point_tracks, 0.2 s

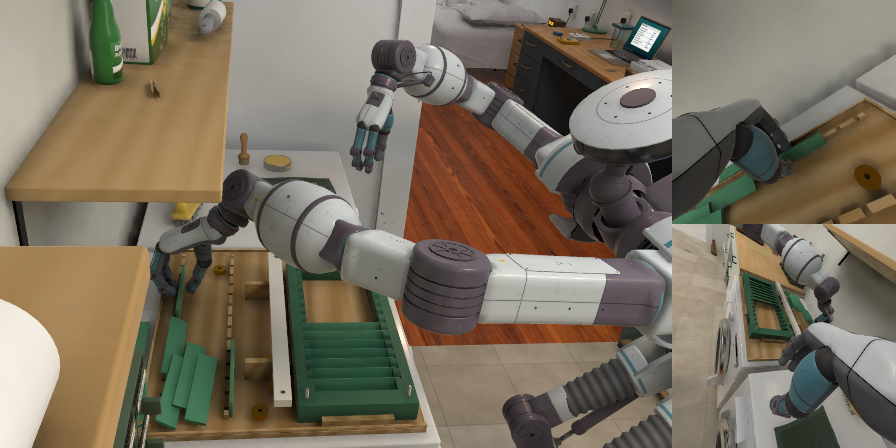R 86 -156 1608, -7 87 48, -48 39 -78, 56, tips 21 19 153, 34 96 154, 9 96 155. L -312 121 1348, -15 87 46, 98 7 18, 16, tips 21 -39 153, 30 -76 155, 6 -77 154. Base. Camera 825, 7 -87 -48
0: (375.8, 110.6, 1.550)
1: (377.5, 153.3, 1.638)
2: (363.6, 163.2, 1.578)
3: (0.021, 0.019, 0.153)
4: (0.034, 0.096, 0.154)
5: (0.009, 0.096, 0.155)
10: (183.5, 231.5, 1.292)
11: (190.0, 283.6, 1.351)
12: (171.6, 282.5, 1.345)
13: (0.021, -0.039, 0.153)
14: (0.030, -0.076, 0.155)
15: (0.006, -0.077, 0.154)
base: (0.000, 0.000, 0.000)

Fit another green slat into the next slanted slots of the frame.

0: (375.7, 110.7, 1.550)
1: (377.4, 153.3, 1.637)
2: (363.5, 163.3, 1.578)
10: (183.4, 231.6, 1.292)
11: (188.0, 283.5, 1.350)
12: (173.3, 282.7, 1.345)
13: (0.021, -0.045, 0.153)
14: (0.030, -0.071, 0.155)
15: (0.006, -0.072, 0.154)
